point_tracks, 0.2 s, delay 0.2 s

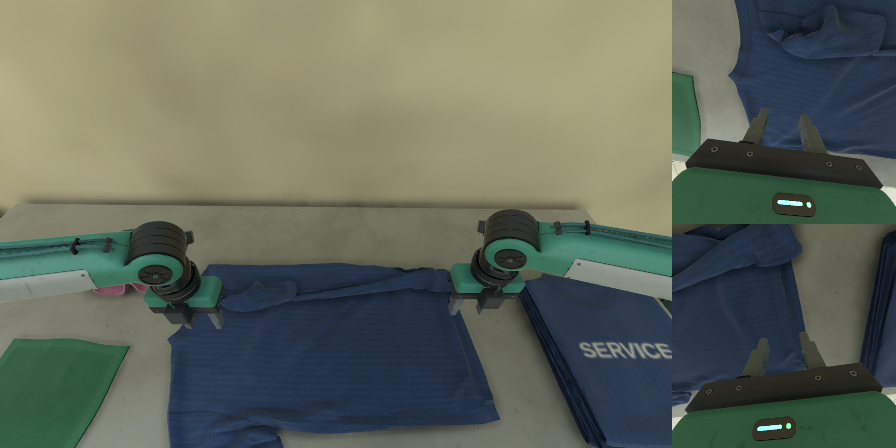R 263 168 598, 1 69 72, 100 0 0, 46. L -254 187 576, 0 70 71, 100 0 0, 46. Base. Head 0 46. Camera 1474, 0 -70 -72
0: (488.1, 272.4, 0.512)
1: (449.9, 306.9, 0.599)
2: (482.8, 306.8, 0.598)
10: (180.1, 285.9, 0.490)
11: (220.3, 320.3, 0.576)
12: (186.2, 320.2, 0.576)
base: (0.000, 0.000, 0.000)
head: (-0.002, 0.799)

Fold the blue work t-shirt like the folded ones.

0: (487.4, 271.9, 0.514)
1: (449.5, 306.4, 0.600)
2: (482.2, 306.3, 0.600)
10: (180.3, 285.5, 0.492)
11: (220.3, 319.8, 0.577)
12: (186.3, 319.7, 0.578)
base: (-0.009, -0.001, 0.000)
